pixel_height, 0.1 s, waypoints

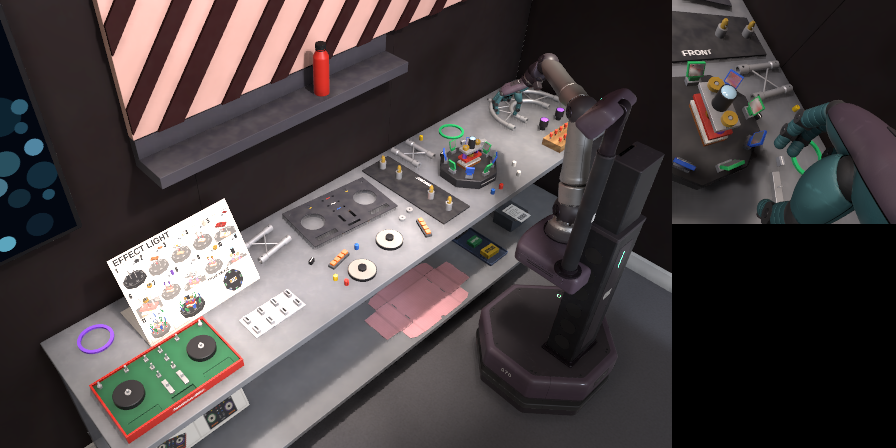R 649 1335 2141, 0 100 0, -97 0 24, 50, tips 15 14 125, 24 79 125, 6 80 125, -10 41 66, -21 39 60. Base. Camera 1588, -1 67 75, 100 1 0

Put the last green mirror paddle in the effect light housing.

done
